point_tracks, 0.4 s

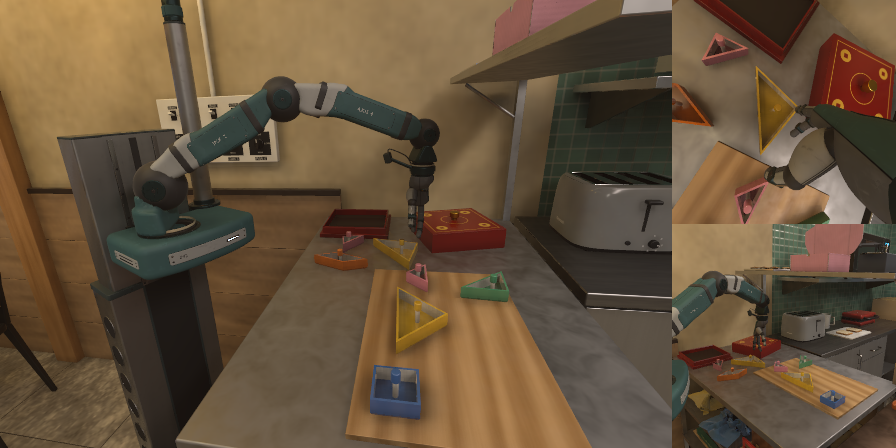R 202 6 924, -20 94 -27, 32 32 89, 88, tips 15 20 124, 26 140 101, 4 106 125. Base. Camera 431, -4 -95 -32
0: (417.3, 183.7, 0.956)
1: (408.5, 218.3, 0.876)
2: (413.7, 231.2, 0.972)
3: (0.015, 0.020, 0.124)
4: (0.026, 0.140, 0.101)
5: (0.004, 0.106, 0.125)
base: (0.000, 0.000, 0.000)

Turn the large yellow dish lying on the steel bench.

0: (416.8, 195.6, 0.967)
1: (408.0, 230.9, 0.886)
2: (413.2, 242.5, 0.983)
4: (0.026, 0.141, 0.101)
5: (0.004, 0.107, 0.125)
